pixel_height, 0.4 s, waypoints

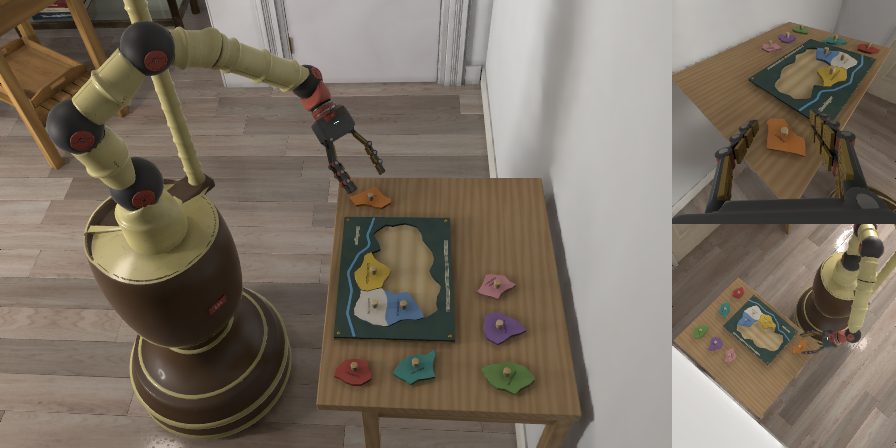R -19 1163 1111, 48 61 -63, -79 -1 -61, 83. Camera 1239, -6 77 64, 100 8 0

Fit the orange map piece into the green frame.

R367184053500500500460
